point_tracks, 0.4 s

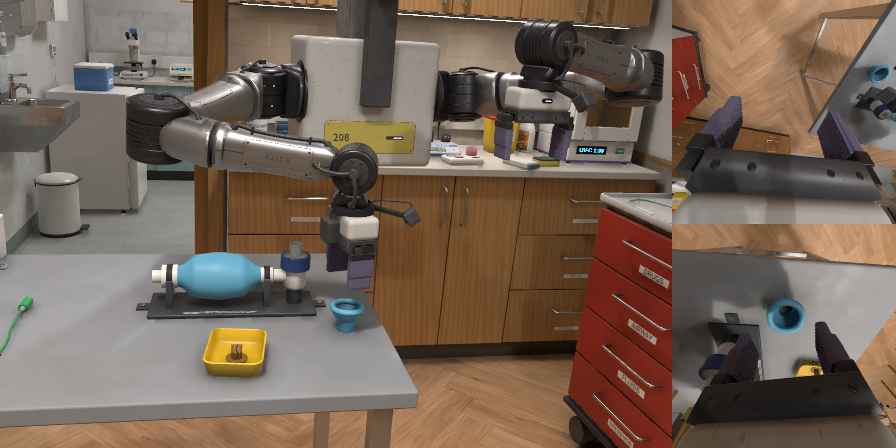R 20 79 1045, -6 95 29, 40 29 -87, 71. L 326 -122 1073, -6 96 29, -97 2 -26, 94. Base. Camera 474, 6 -96 -29
0: (352.0, 200.4, 1.009)
1: (335.8, 261.8, 1.084)
2: (359.0, 281.7, 1.005)
10: (540.1, 77.3, 1.039)
11: (499.0, 150.1, 1.058)
12: (559.3, 150.6, 1.088)
base: (0.000, 0.000, 0.000)

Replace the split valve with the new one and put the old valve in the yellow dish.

0: (351.2, 218.0, 1.016)
1: (335.6, 278.2, 1.090)
2: (358.8, 298.7, 1.011)
10: (539.9, 77.4, 1.039)
11: (498.8, 150.2, 1.058)
12: (559.0, 150.7, 1.088)
